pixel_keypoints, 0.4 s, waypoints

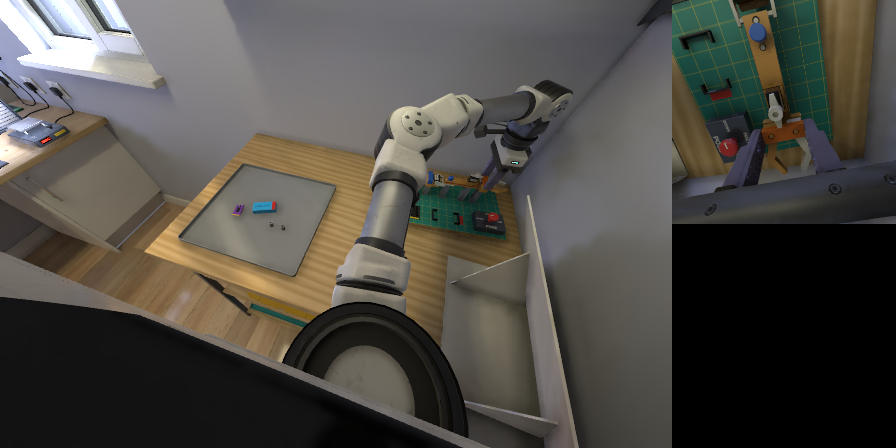R 446 -131 659, 1 58 81, 23 -79 56, 43. Base. Head 18 54. Camera 572, 0 -59 -81

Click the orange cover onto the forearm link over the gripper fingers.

R671388525648448526645430517
